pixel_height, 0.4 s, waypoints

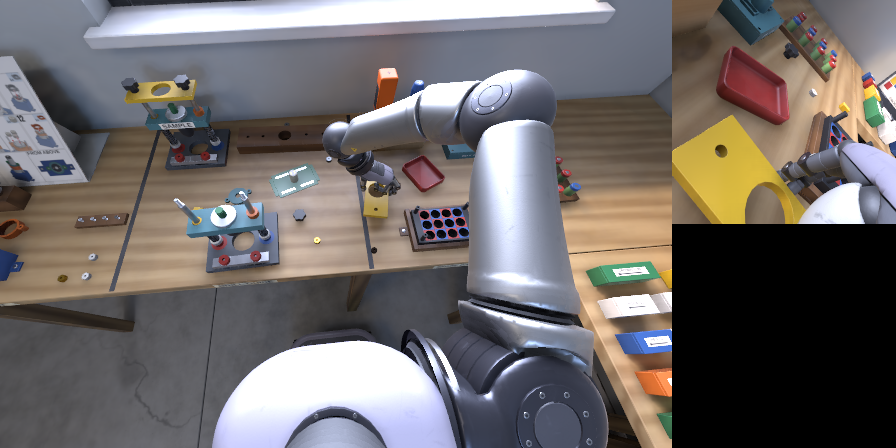R 105 567 390, 0 100 0, 100 0 -8, 55, tips 14 8 105, 19 77 107, 5 74 105, -8 33 51. Base. Head -6 63. Camera 614, 0 89 45, 100 0 0

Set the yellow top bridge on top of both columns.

R350179124500456499485t500519498i500497500m500483497r500500497 B500500500 E500499
